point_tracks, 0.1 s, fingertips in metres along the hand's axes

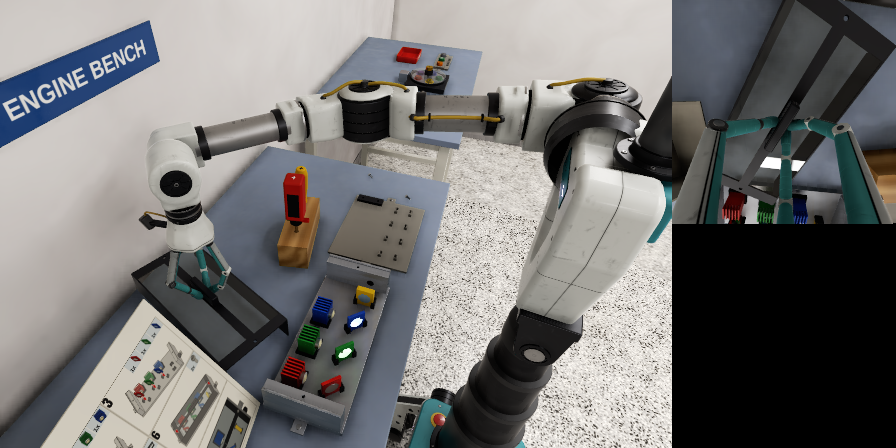R -265 136 853, -2 75 66, 67 -48 57, 7, tips 0 -14 197, 5 6 196, -4 6 196. Base. Camera 741, 2 -75 -66
0: (193.5, 247.6, 0.774)
1: (199.5, 293.3, 0.846)
2: (210.8, 285.8, 0.861)
3 thumb: (0.000, -0.014, 0.197)
4 index: (0.005, 0.006, 0.196)
5 middle: (-0.004, 0.006, 0.196)
base: (0.000, 0.000, 0.000)

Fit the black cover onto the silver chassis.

0: (194.0, 225.9, 0.741)
1: (194.6, 279.0, 0.805)
2: (217.2, 264.5, 0.835)
3 thumb: (0.000, 0.016, 0.185)
4 index: (-0.018, -0.019, 0.181)
5 middle: (0.017, -0.018, 0.181)
